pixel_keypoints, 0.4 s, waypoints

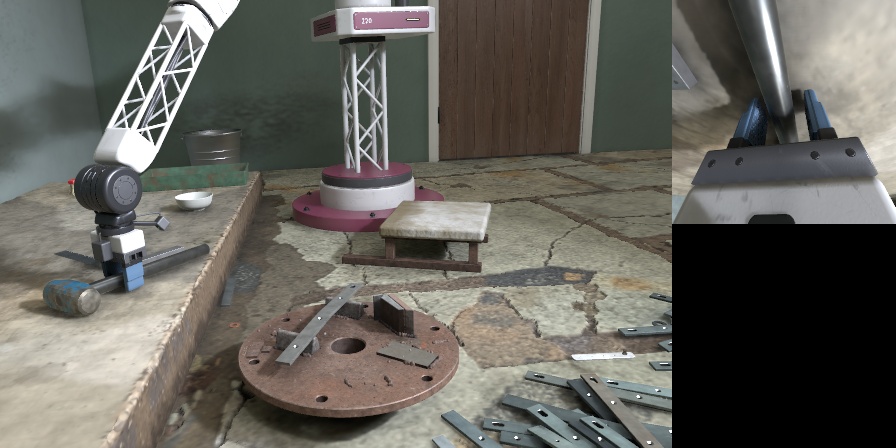R -424 113 1118, 5 96 28, 86 10 -51, 47. Camera 404, -5 -96 -27

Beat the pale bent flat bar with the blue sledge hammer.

R276496496
